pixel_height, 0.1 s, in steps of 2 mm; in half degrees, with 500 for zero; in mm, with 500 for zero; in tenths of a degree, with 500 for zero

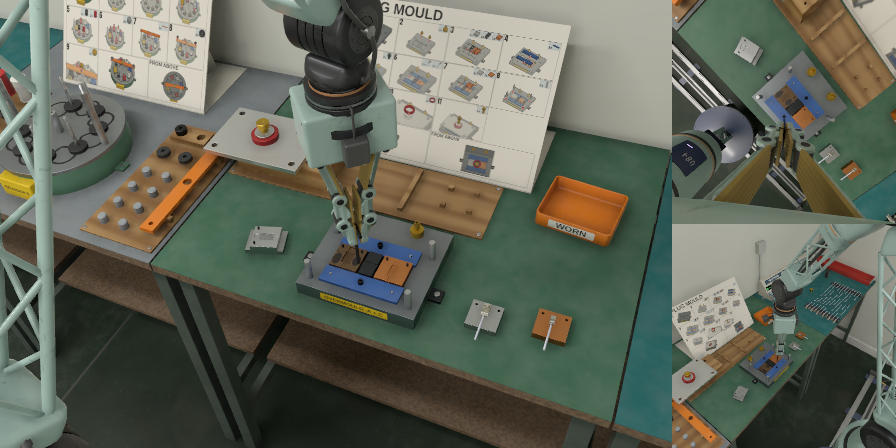R -38 722 693, 0 100 0, 96 0 27, 3. Base. Camera 1672, -7 72 70, 100 9 0

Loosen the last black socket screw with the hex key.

R354230472500523500497 B500500500
